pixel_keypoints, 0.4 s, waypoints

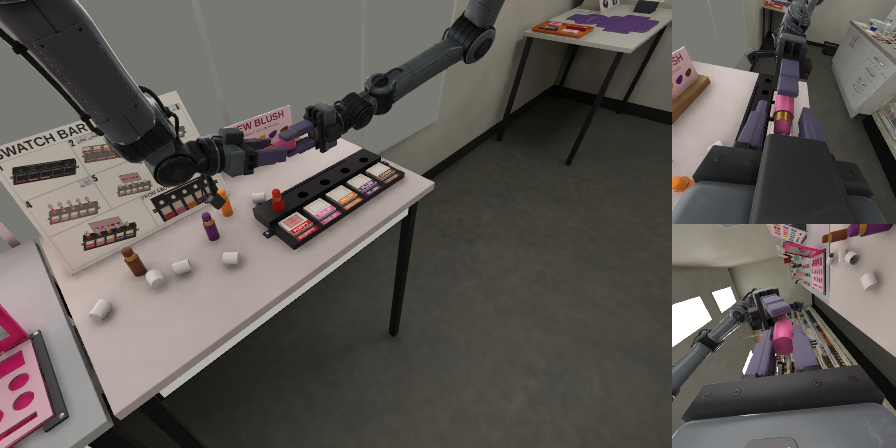R -102 -171 737, -72 49 -48, 5 74 68, 26. L -132 -153 718, 71 -23 67, 68 47 -56, 46. Base. Camera 598, -4 -74 -67

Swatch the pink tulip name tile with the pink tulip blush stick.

R496346507457383542460394520 L358438489423413464406395466 B500500500
